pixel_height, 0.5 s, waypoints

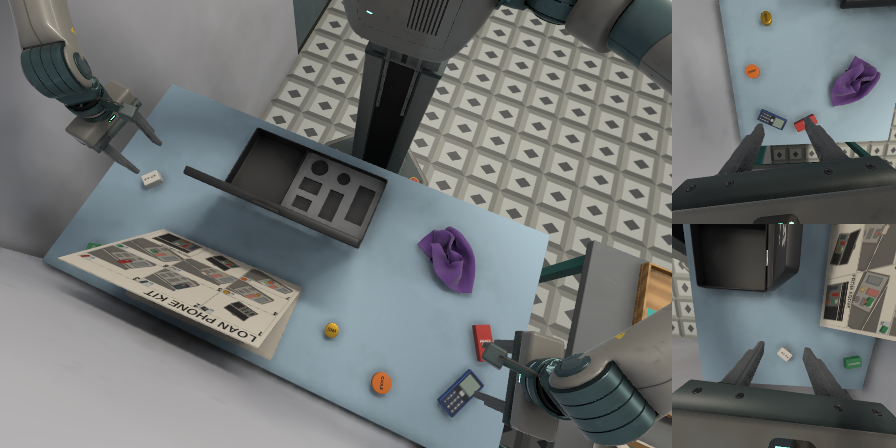R -424 698 397, 1 100 1, -48 1 -88, 72. L 290 646 -62, 1 100 0, 31 0 95, 74. Base. Camera 903, 3 95 31, 100 -3 0

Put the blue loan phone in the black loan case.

R137166076499564500500 L474391136499427501500 B500500500
